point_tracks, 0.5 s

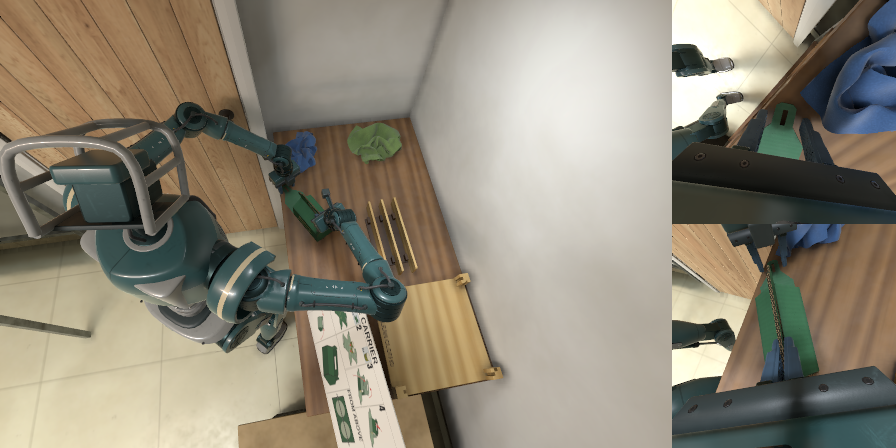R -60 -30 1188, -40 -8 91, 78 -56 29, 4. L -197 -147 1328, -6 41 91, 78 -55 30, 46. Base. Camera 1179, 4 -41 -91
0: (331.3, 216.9, 1.079)
1: (315.6, 216.5, 1.185)
2: (320.8, 212.9, 1.192)
10: (283.0, 169.2, 1.219)
11: (292.2, 181.8, 1.338)
12: (278.6, 190.4, 1.318)
base: (0.000, 0.000, 0.000)

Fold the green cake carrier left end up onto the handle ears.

0: (331.3, 216.9, 1.079)
1: (315.9, 216.3, 1.185)
2: (320.4, 213.1, 1.191)
10: (283.2, 170.9, 1.228)
11: (290.3, 184.5, 1.344)
12: (281.1, 190.4, 1.331)
